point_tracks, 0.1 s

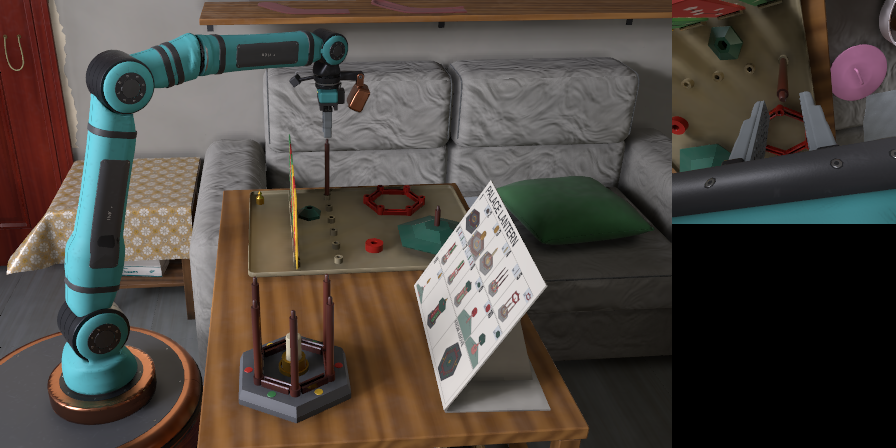R -24 -251 2053, -1 89 46, -9 -46 88, 32. Base. Camera 931, 0 -89 -46
0: (326.3, 85.6, 1.998)
1: (326.8, 132.7, 2.030)
2: (325.4, 125.8, 2.076)
base: (0.000, 0.000, 0.000)

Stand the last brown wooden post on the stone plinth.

0: (326.3, 86.6, 1.998)
1: (326.9, 133.6, 2.031)
2: (325.4, 126.6, 2.077)
